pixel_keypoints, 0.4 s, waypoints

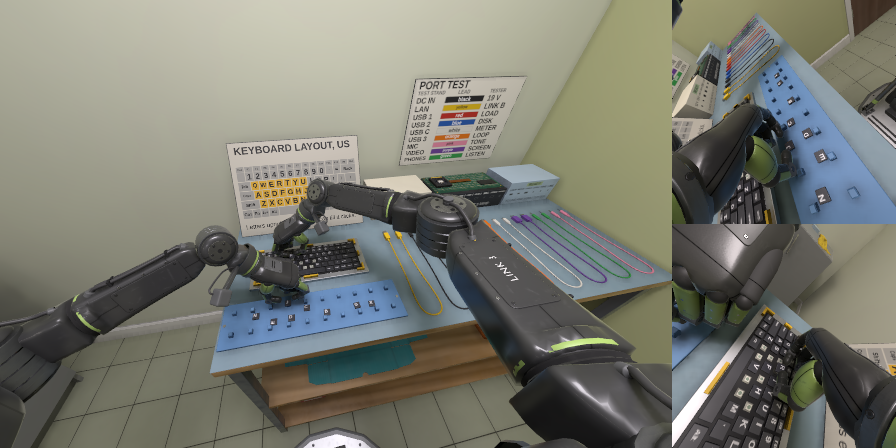R -132 94 663, 0 76 65, -98 12 -14, 4, tips 17 33 107, 18 59 108, 7 45 63, -10 43 56, -22 41 51. L -119 187 550, 0 77 64, -98 12 -14, 11, tips 17 -28 107, 18 -66 108, 6 -43 74, -10 -40 66, -22 -39 60. Base. Camera 516, 0 -77 -64

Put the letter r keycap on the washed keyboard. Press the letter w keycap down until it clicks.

R450500499458545499453546501t500505497i501493497m500499500r500500500l500500500 L443565500445614501455610499t500500500i500500500m500500500r500500500l500500500 B500500500
